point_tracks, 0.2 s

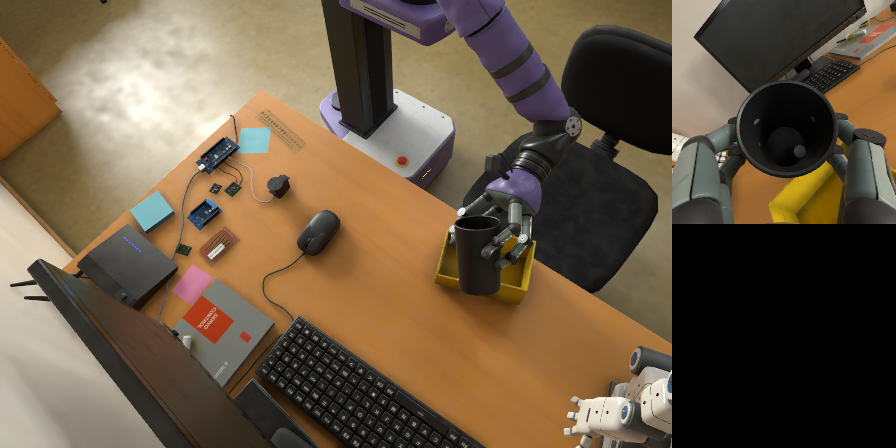R 236 44 817, -56 83 -9, -47 -23 85, 56, tips 19 -34 146, 18 38 146, -18 41 147, -18 -37 146. Camera 923, -13 -47 -87
0: (515.6, 189.8, 0.828)
1: (494.8, 255.9, 0.785)
2: (461.7, 243.2, 0.850)
3: (0.019, -0.034, 0.146)
4: (0.018, 0.038, 0.146)
5: (-0.018, 0.041, 0.147)
6: (-0.018, -0.037, 0.146)

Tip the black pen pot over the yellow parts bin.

0: (529.3, 200.7, 0.822)
1: (505.4, 264.0, 0.778)
2: (478.9, 256.2, 0.833)
3: (0.018, -0.010, 0.139)
4: (0.018, 0.000, 0.135)
5: (-0.018, 0.003, 0.136)
6: (-0.018, 0.000, 0.135)
